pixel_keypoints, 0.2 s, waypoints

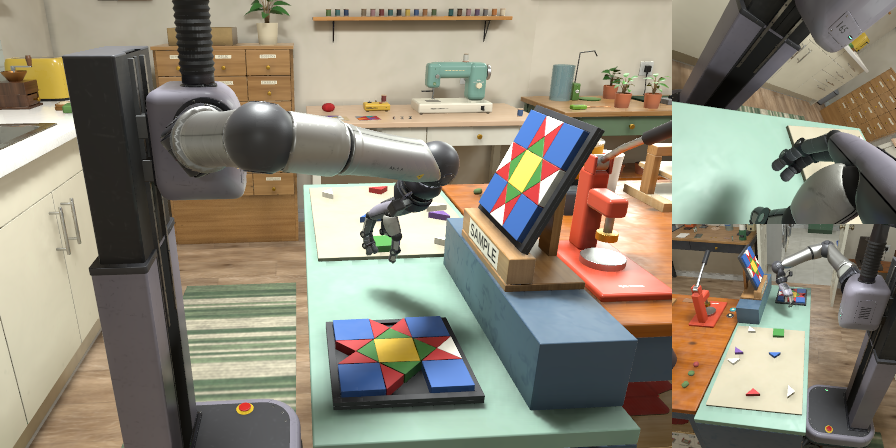R 81 50 951, 0 94 35, -65 -27 71, 36, tips 12 15 104, 20 64 106, 6 64 105, -9 34 56. Base. Camera 1269, 0 -93 -36

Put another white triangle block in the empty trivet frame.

R553424582563520585539511574t500500500i500500500r500500500 B500500500
